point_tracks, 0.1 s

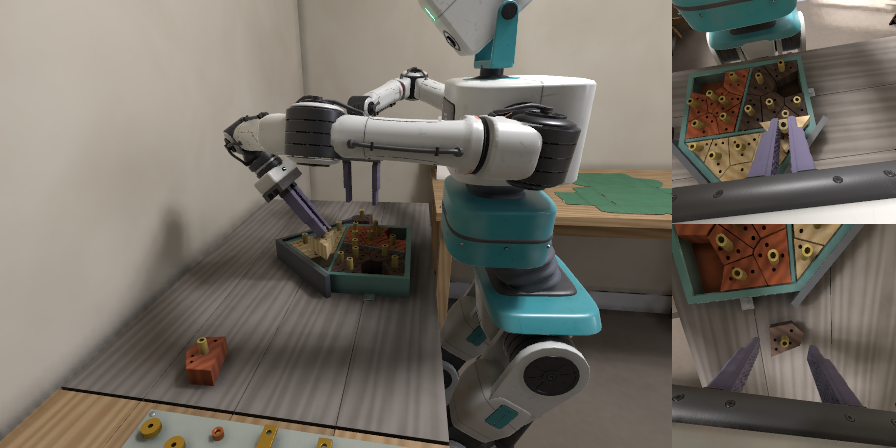R 77 -73 1109, 4 92 38, -90 -13 42, 72. L -33 11 833, 63 76 17, -20 38 -90, 13. Base. Camera 452, -4 -92 -38
0: (360.3, 157.8, 1.063)
1: (375.6, 199.8, 1.090)
2: (346.8, 196.5, 1.129)
10: (284.7, 185.9, 0.812)
11: (318.4, 230.7, 0.818)
12: (322.0, 224.9, 0.848)
base: (0.000, 0.000, 0.000)

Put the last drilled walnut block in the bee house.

0: (360.3, 157.8, 1.063)
1: (375.7, 199.8, 1.090)
2: (346.8, 196.5, 1.128)
10: (285.4, 193.0, 0.818)
11: (319.6, 236.2, 0.830)
12: (321.7, 232.5, 0.848)
